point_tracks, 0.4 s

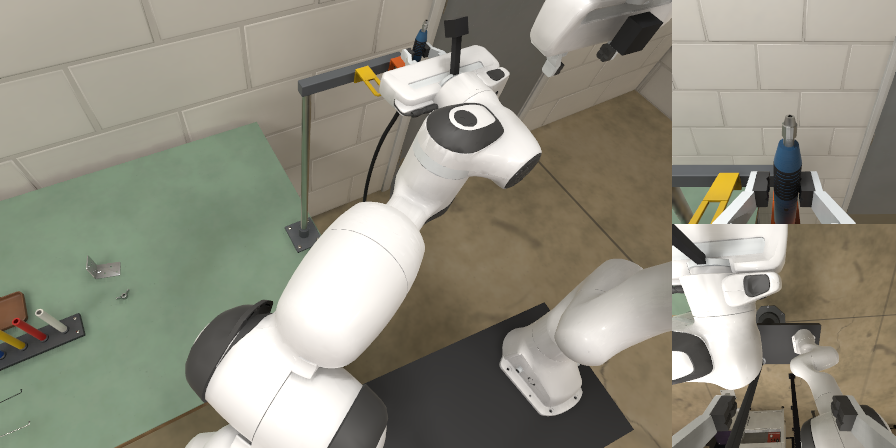R 324 -219 573, -7 52 85, 91 -31 27, 80. L 140 -293 747, -46 -77 43, 89 -36 29, 23. Camera 1070, 7 -52 -85
0: (642.2, -36.7, 0.471)
1: (551.3, 64.9, 0.560)
2: (609.2, 49.4, 0.587)
10: (457.3, 97.9, 0.695)
11: (427.1, 49.5, 0.754)
12: (406.2, 55.7, 0.741)

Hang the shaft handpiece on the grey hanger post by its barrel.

0: (642.2, -36.7, 0.471)
1: (551.3, 65.0, 0.560)
2: (609.2, 49.4, 0.587)
10: (458.0, 98.6, 0.694)
11: (437.8, 47.1, 0.759)
12: (396.2, 59.4, 0.734)
